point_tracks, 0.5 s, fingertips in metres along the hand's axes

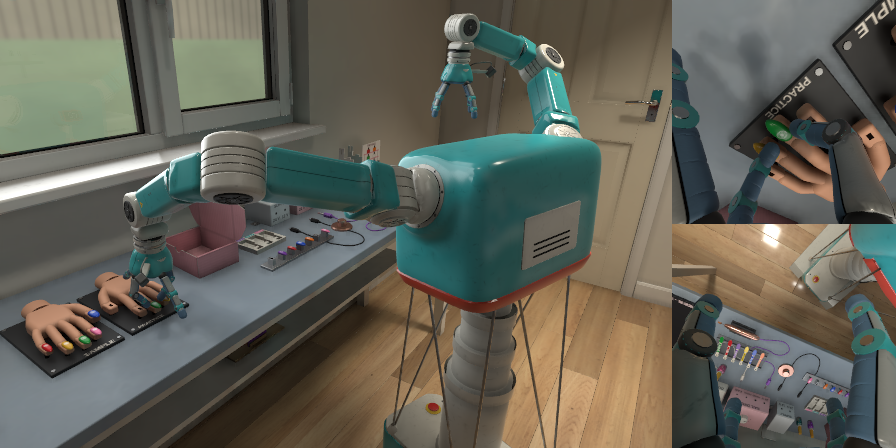R 328 -315 1285, -1 93 38, -82 21 -53, 126, tips 0 -73 123, 72 0 123, 0 72 123, -72 0 123. L -384 158 972, -12 89 44, -58 30 -76, 18, tips 0 16 123, 95 0 109, 0 -15 123, -96 0 109. Base. Camera 560, 0 -93 -37
0: (457.0, 64.6, 1.240)
1: (469.9, 108.0, 1.324)
2: (433.9, 112.2, 1.246)
3 thumb: (0.000, -0.073, 0.123)
4 index: (0.072, 0.000, 0.123)
5 middle: (0.000, 0.072, 0.123)
6 ring: (-0.072, 0.000, 0.123)
10: (149.5, 248.8, 0.918)
11: (144.9, 301.7, 0.957)
12: (160.6, 294.2, 0.986)
13 thumb: (0.000, 0.016, 0.123)
14 index: (0.095, 0.000, 0.109)
15 middle: (0.000, -0.015, 0.123)
16 ring: (-0.096, 0.000, 0.109)
base: (0.000, 0.000, 0.000)

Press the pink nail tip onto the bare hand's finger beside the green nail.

0: (457.1, 64.6, 1.240)
1: (469.9, 108.0, 1.324)
2: (434.0, 112.2, 1.246)
10: (156.9, 228.7, 0.914)
11: (151.1, 283.1, 0.951)
12: (168.3, 275.3, 0.983)
13 thumb: (0.000, 0.017, 0.123)
14 index: (0.096, 0.000, 0.109)
15 middle: (0.000, -0.017, 0.123)
